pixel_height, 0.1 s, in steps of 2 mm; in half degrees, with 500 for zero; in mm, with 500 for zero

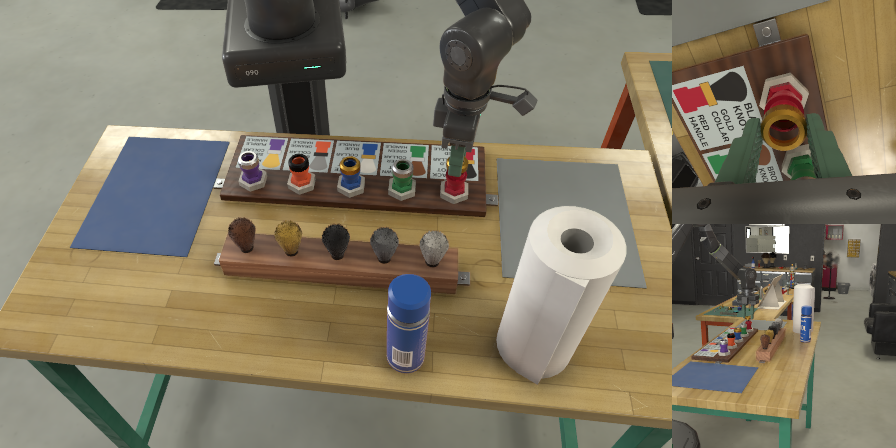R 162 697 705, 0 100 0, -30 0 -95, 35. Camera 1566, -5 77 64, 100 6 0

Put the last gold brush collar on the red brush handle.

R456161432500500500492
